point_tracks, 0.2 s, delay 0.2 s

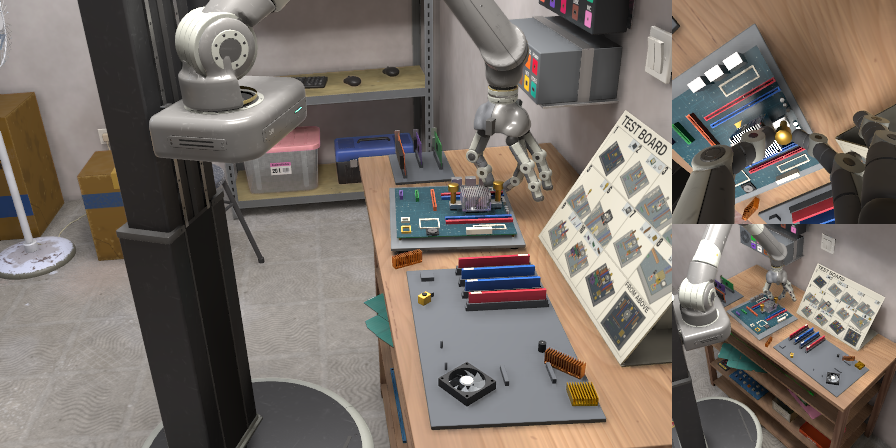R 350 -96 1505, 6 89 45, 82 21 -53, 20, tips 0 -23 176, 30 95 175, 0 20 178, -30 98 175. Base. Camera 717, -7 -89 -46
0: (500.5, 124.8, 1.451)
1: (489.2, 176.4, 1.516)
2: (507.0, 179.8, 1.495)
3: (0.000, -0.023, 0.176)
4: (0.030, 0.095, 0.175)
5: (0.000, 0.020, 0.178)
6: (-0.030, 0.098, 0.175)
base: (0.000, 0.000, 0.000)

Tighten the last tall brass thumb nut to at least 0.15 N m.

0: (500.2, 123.3, 1.450)
1: (486.0, 177.7, 1.504)
2: (509.4, 175.8, 1.504)
3: (0.000, -0.028, 0.176)
4: (0.030, 0.115, 0.165)
5: (0.000, 0.026, 0.178)
6: (-0.030, 0.118, 0.163)
